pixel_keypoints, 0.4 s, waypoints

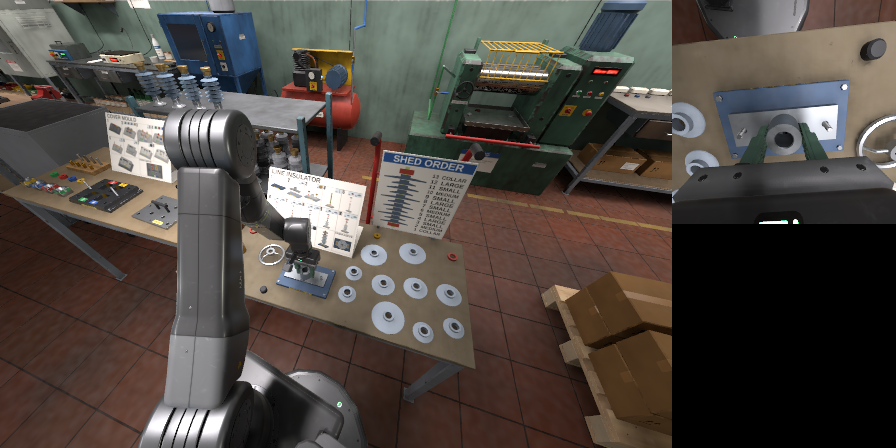R -114 178 837, 0 71 70, -95 -22 22, 44. Base. Head -62 45. Camera 763, 0 -71 -71

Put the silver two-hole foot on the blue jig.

R466540499479574497459565502 B500500500
